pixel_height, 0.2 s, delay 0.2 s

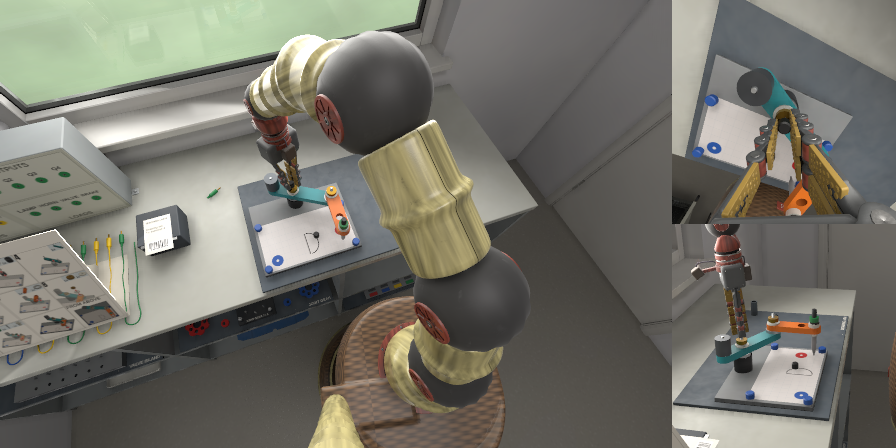R -130 734 495, 6 100 -6, 69 0 72, 16. Camera 875, 0 90 44, 100 0 0

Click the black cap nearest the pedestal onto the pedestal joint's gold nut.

R289181138504500504493
